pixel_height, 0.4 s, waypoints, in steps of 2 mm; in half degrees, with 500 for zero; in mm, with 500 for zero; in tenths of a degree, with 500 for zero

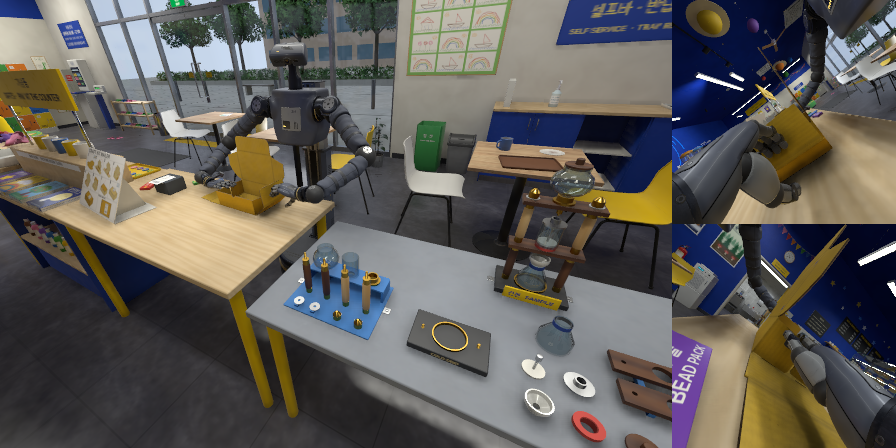R -591 619 1357, 54 75 -39, 61 -66 -43, 30, tips 56 104 74, 26 144 96, 4 153 102, -18 145 97, -39 123 85. L -268 545 1154, -55 75 37, 62 67 -41, 54, tips 15 -13 124, 21 -81 126, 4 -81 125, -12 -81 122, -27 -84 109. Base. Camera 1394, -2 51 86, 100 4 0

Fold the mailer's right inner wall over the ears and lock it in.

R229198383504500503497t501500501i503493507m500500500r495492508 L275199418504500507500t500501500i500500500r500500500l500500500 B500500500
